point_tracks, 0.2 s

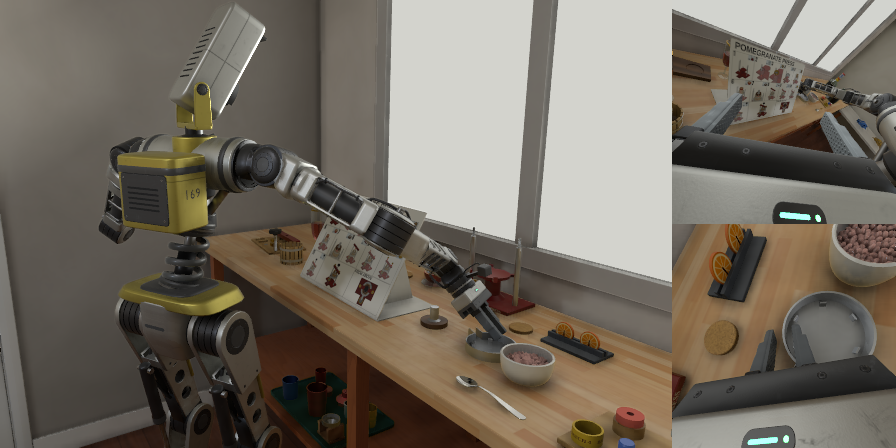R 382 254 1260, 59 78 -22, -55 18 -82, 23. L -294 -160 1642, 94 27 -20, -16 -16 -97, 110. Base. Camera 551, 0 -98 -22
0: (464.4, 290.1, 1.286)
1: (499.9, 327.9, 1.277)
2: (494.4, 334.3, 1.242)
10: (204.2, 161.1, 1.666)
11: (231.7, 165.2, 1.579)
12: (245.9, 176.0, 1.705)
base: (0.000, 0.000, 0.000)

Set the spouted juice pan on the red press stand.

0: (464.8, 290.9, 1.286)
1: (500.3, 328.7, 1.278)
2: (494.9, 335.2, 1.242)
